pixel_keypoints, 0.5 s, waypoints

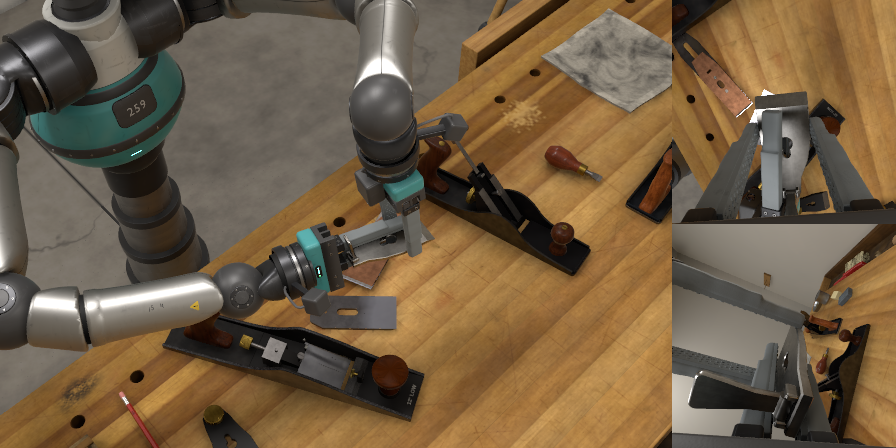R 89 6 1068, 92 -33 20, 16 79 60, 12. L 83 8 1053, 15 57 81, 47 68 -57, 51. Camera 1080, -4 -61 -79

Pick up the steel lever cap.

R482553499567496502569514496 L555422501581544497547475505
